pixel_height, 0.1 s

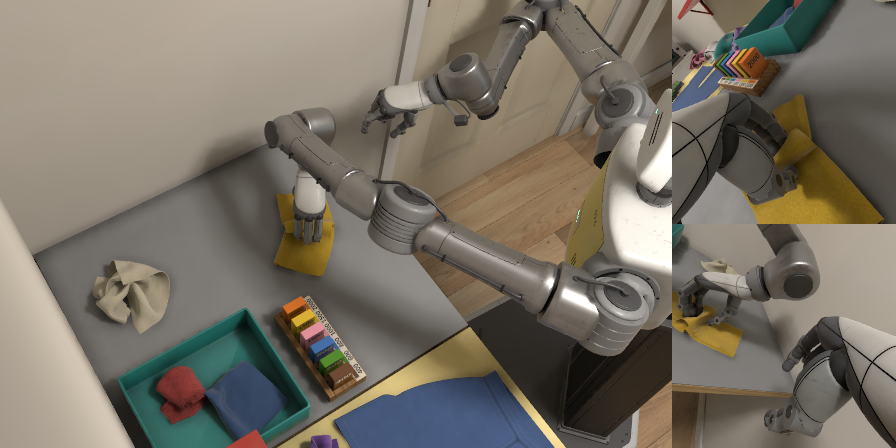R 179 1386 1096, -31 95 -2, -95 -31 -6, 34, tips 13 16 134, 16 86 135, 7 47 80, -11 43 71. L 13 1490 911, 0 100 -1, -2 1 100, 24, tips 17 -37 131, 24 -74 134, 6 -80 134, -12 -80 131. Base. Camera 1504, 5 85 52, 100 -6 0

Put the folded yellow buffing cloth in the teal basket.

R380130118500500500501t500500500i500500500m500500500r500500500 L302225012501500500496t498500501i500503501m500504501r500506500 B500500500
